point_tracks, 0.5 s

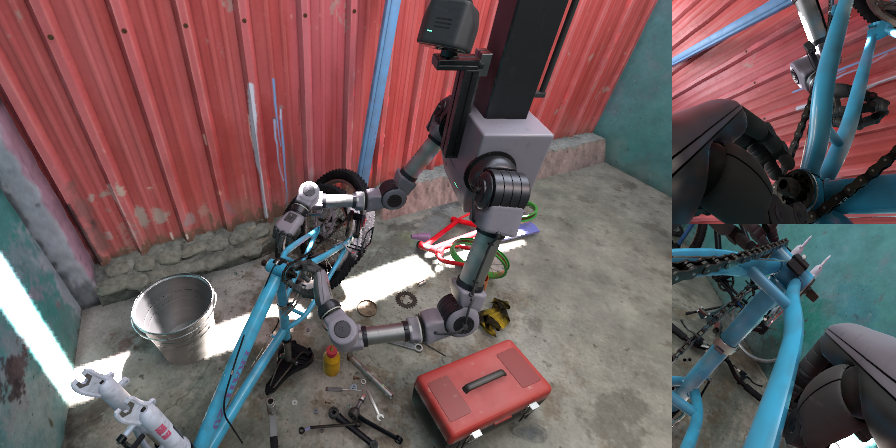R -174 97 1276, -27 91 31, -37 20 -91, 0, tips 14 39 123, 21 49 125, 5 49 124, -11 41 60, -27 38 55. L -119 149 1065, -91 -25 32, -37 85 -38, 31, tips 15 -24 124, 23 -70 125, 5 -69 125, -11 -40 66, -27 -38 60. Base. Camera 1335, 1 -77 -64
0: (292.8, 219.3, 1.239)
1: (285.9, 250.2, 1.285)
2: (283.0, 251.8, 1.267)
3: (0.014, 0.039, 0.123)
4: (0.021, 0.049, 0.125)
5: (0.005, 0.049, 0.124)
6: (-0.011, 0.041, 0.060)
7: (-0.027, 0.038, 0.055)
10: (331.8, 287.5, 1.026)
11: (290.2, 282.7, 1.055)
12: (297.4, 266.8, 1.074)
13: (0.015, -0.024, 0.124)
14: (0.023, -0.070, 0.125)
15: (0.005, -0.069, 0.125)
16: (-0.011, -0.040, 0.066)
17: (-0.027, -0.038, 0.060)
base: (0.000, 0.000, 0.000)

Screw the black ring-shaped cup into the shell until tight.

0: (293.1, 219.3, 1.239)
1: (286.2, 250.3, 1.286)
2: (283.3, 251.9, 1.267)
3: (0.014, 0.043, 0.122)
4: (0.021, 0.052, 0.125)
5: (0.005, 0.048, 0.124)
10: (330.7, 287.1, 1.029)
11: (289.2, 282.6, 1.057)
12: (296.3, 266.6, 1.076)
14: (0.022, -0.070, 0.125)
15: (0.005, -0.070, 0.125)
17: (-0.027, -0.038, 0.059)
